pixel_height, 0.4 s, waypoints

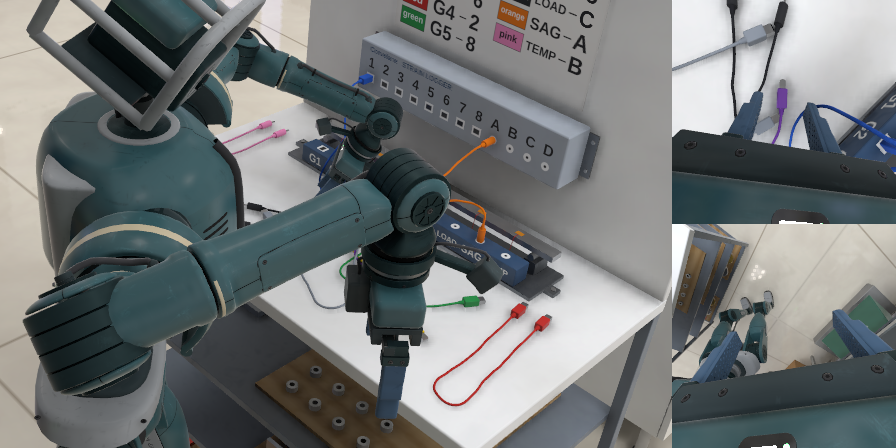R 104 679 749, 0 100 0, 5 0 -100, 110. L 61 1037 1626, -49 87 10, 18 -2 98, 50. Base. Camera 1090, 5 56 82, 100 -8 0

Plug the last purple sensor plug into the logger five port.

R381363412 L321193047500497499500 B500500500
